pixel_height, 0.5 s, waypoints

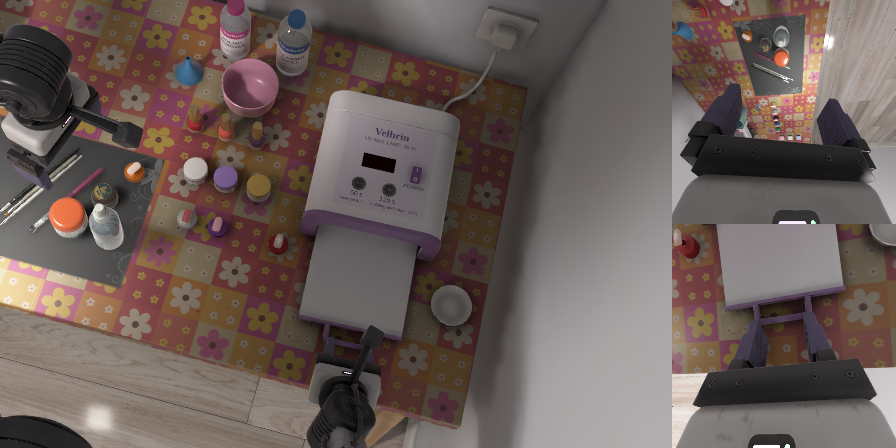R 164 1385 296, 13 69 71, 98 0 -19, 46. L -221 1067 482, 3 100 -1, -49 1 -87, 94. Camera 1426, 10 93 34, 99 -11 0

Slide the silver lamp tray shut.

R352324031500498500500 L060142358
